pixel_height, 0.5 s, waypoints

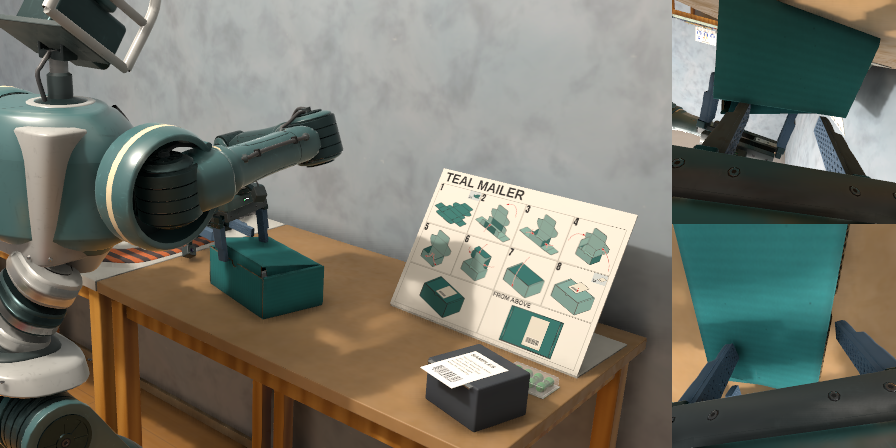R -169 584 1653, 10 99 6, -63 11 -77, 106. L -195 588 1732, 72 7 -69, 69 2 72, 70. Base. Camera 684, 1 31 95, 100 -4 0

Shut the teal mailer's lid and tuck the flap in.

R219251089505522501499 L241209146533508526471 B500500500
